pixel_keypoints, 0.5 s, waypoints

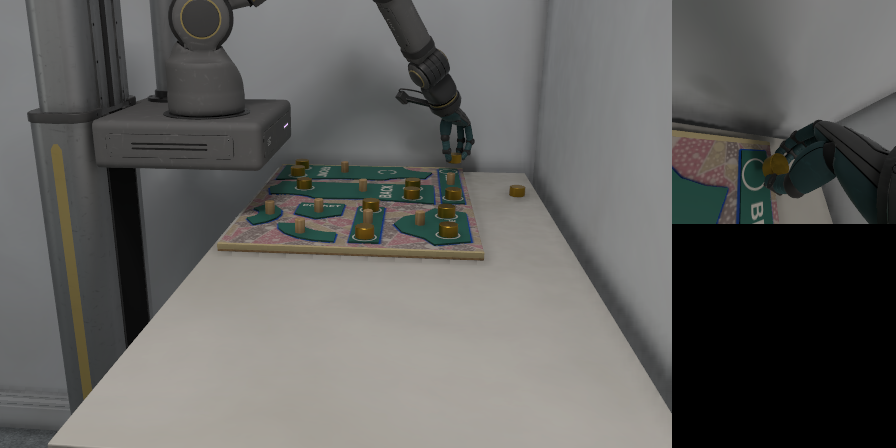R 251 -146 1467, 1 95 31, 75 -21 63, 23, tips 13 21 105, 18 57 106, 3 57 105. Base. Camera 365, 0 -95 -31

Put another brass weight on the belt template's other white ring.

R613326505607411508615408502t501512497i499491498m500497499 B500500500
